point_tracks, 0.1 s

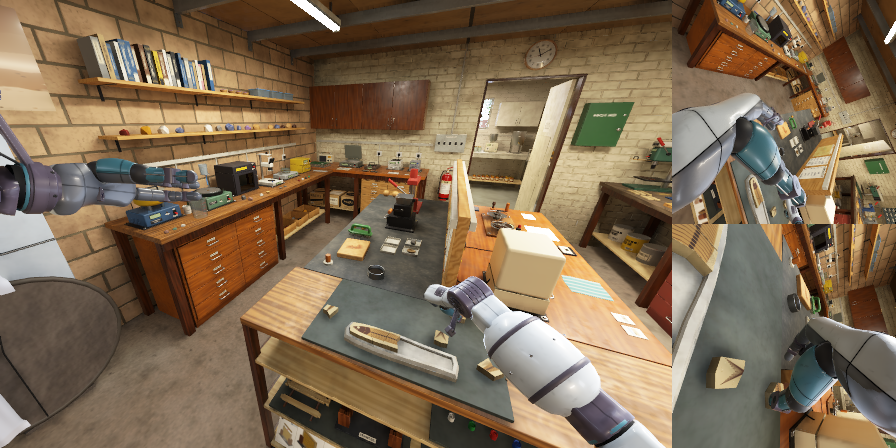R 382 303 853, 50 62 61, -54 -33 78, 43, tips 22 14 153, 21 101 154, 9 55 92. L -272 -74 449, 88 -5 47, 47 0 -88, 119, tips 21 14 152, 30 -130 154, 6 -130 154. Camera 700, 0 -92 -39
0: (435.7, 294.4, 0.780)
1: (452.3, 315.1, 0.829)
2: (436.4, 304.1, 0.878)
3: (0.022, 0.014, 0.153)
4: (0.021, 0.101, 0.154)
5: (0.009, 0.055, 0.092)
10: (100.6, 180.5, 0.393)
11: (184.6, 176.2, 0.388)
12: (189.5, 187.8, 0.510)
13: (0.021, 0.014, 0.152)
14: (0.030, -0.130, 0.154)
15: (0.006, -0.130, 0.154)

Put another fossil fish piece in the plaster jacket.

0: (436.3, 288.5, 0.811)
1: (456.2, 312.7, 0.838)
2: (444.3, 300.6, 0.894)
5: (0.009, 0.054, 0.092)
10: (100.8, 180.6, 0.393)
11: (184.6, 176.3, 0.388)
12: (189.6, 187.9, 0.511)
